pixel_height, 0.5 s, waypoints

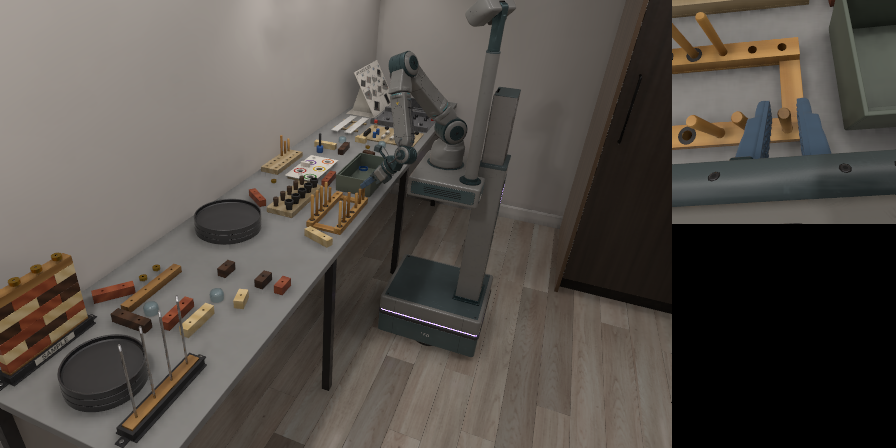R 148 884 1892, -65 70 28, 40 0 92, 22. Base. Camera 980, 2 50 87, 100 -3 0

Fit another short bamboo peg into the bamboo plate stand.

R359162167500500500500 B500500500
